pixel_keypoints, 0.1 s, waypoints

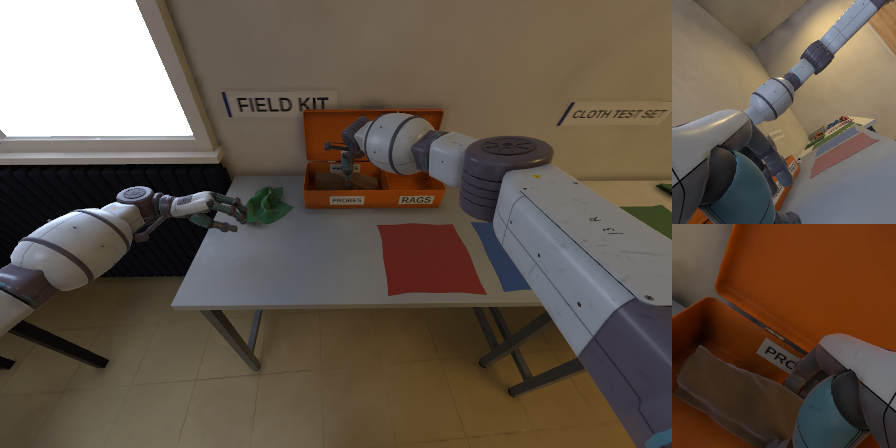R 47 -184 974, -1 75 66, -1 -66 75, 41, tips 21 28 153, 30 89 154, 6 90 155. L -301 -3 730, 69 44 57, -71 56 42, 30, tips 21 -33 153, 30 -83 154, 6 -83 154. Base. Head 0 45. Camera 1449, 0 -71 -71

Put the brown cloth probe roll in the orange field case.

R512391501511437504510428493t502525494i500485496m500491498 L360468499397503497404491502t500500500i500501500m500500500 B500500500 E501497
